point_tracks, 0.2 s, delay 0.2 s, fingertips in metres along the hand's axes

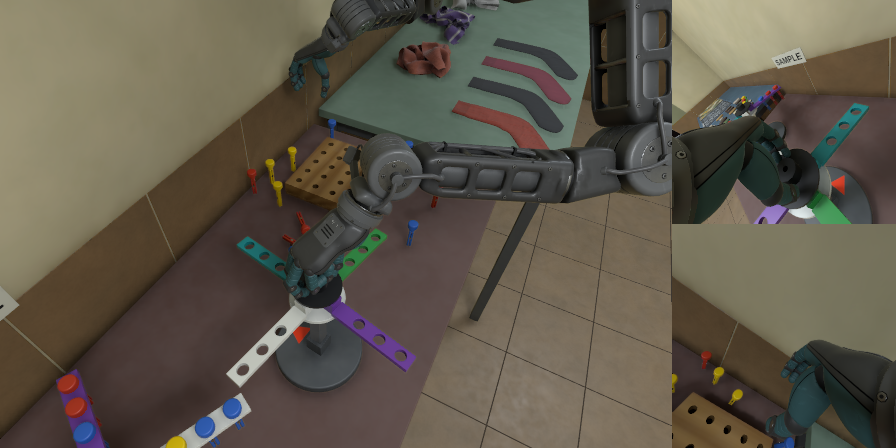R -64 -340 1054, -1 68 74, -88 -36 32, 60, tips 15 9 124, 21 84 125, 4 84 125, -12 85 122. L -30 86 663, -2 67 74, 85 -39 37, 40, tips 15 -19 124, 24 -75 126, 7 -75 126, -10 -40 66. Base. Camera 797, 2 -67 -74
0: (307.8, 40.3, 0.965)
1: (323.2, 92.0, 1.041)
2: (296.0, 83.8, 1.066)
3 thumb: (0.015, 0.009, 0.124)
4 index: (0.021, 0.084, 0.125)
5 middle: (0.004, 0.084, 0.125)
6 ring: (-0.012, 0.085, 0.122)
10: (315.0, 227.1, 0.574)
11: (332.4, 269.4, 0.674)
12: (299.7, 285.9, 0.651)
13 thumb: (0.015, -0.019, 0.124)
14 index: (0.024, -0.075, 0.126)
15 middle: (0.007, -0.075, 0.126)
16 ring: (-0.010, -0.040, 0.066)
base: (0.000, 0.000, 0.000)

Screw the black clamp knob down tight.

0: (307.7, 40.3, 0.965)
1: (323.1, 92.1, 1.041)
2: (295.9, 83.8, 1.066)
5 middle: (0.004, 0.085, 0.125)
6 ring: (-0.013, 0.085, 0.122)
10: (314.8, 227.0, 0.575)
11: (320.4, 262.6, 0.684)
12: (311.9, 293.3, 0.644)
15 middle: (0.007, -0.074, 0.126)
16 ring: (-0.010, -0.040, 0.065)
